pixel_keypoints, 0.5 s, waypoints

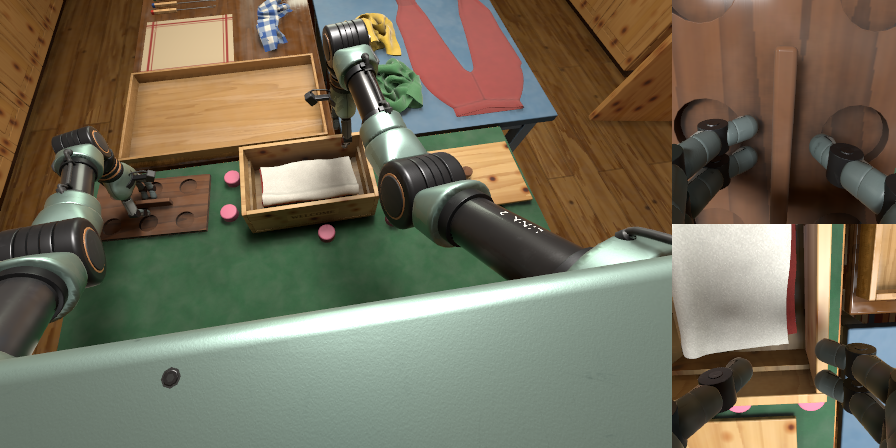R 16 -225 775, 0 42 91, -16 -90 41, 41, tips 0 -30 145, 12 29 147, -12 28 146. L -505 -55 837, 0 41 91, 10 91 -41, 34, tips 0 26 145, 12 -25 147, -12 -25 147. Base. Camera 769, 0 -41 -91

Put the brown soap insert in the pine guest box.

R507306500508376502504351498t500500500i500500500m500500500 L283432501310478504313459497t500493500i500508500m500509500 B500500500
